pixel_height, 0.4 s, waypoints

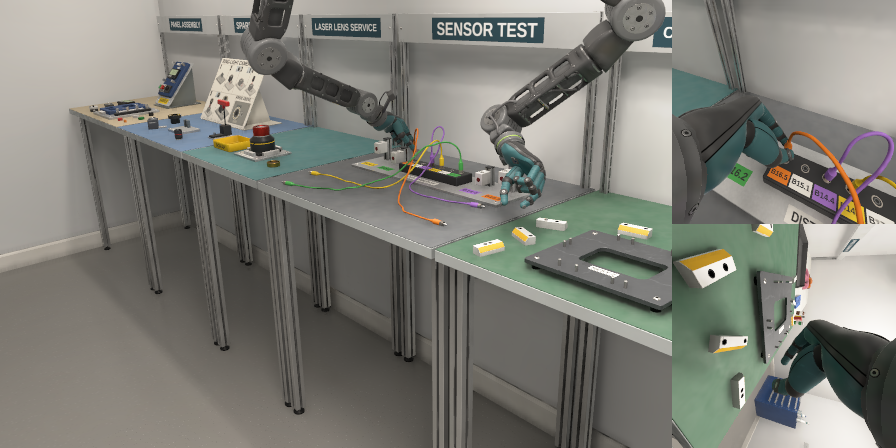R 352 442 1318, -50 59 -63, 78 0 -62, 15, tips 15 26 124, 15 68 125, 7 43 74, -10 40 66. L 204 455 1934, 58 80 -15, -25 0 -97, 1, tips 15 -35 124, 16 -57 126, 7 -45 63, -11 -43 56. Base. Camera 539, -2 34 94, 100 6 0

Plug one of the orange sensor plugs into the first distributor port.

R514200097t500499499i500500500m500500500r500500500 L412148074500500499499t502488496i502513496m500500500r500500500 B500500500
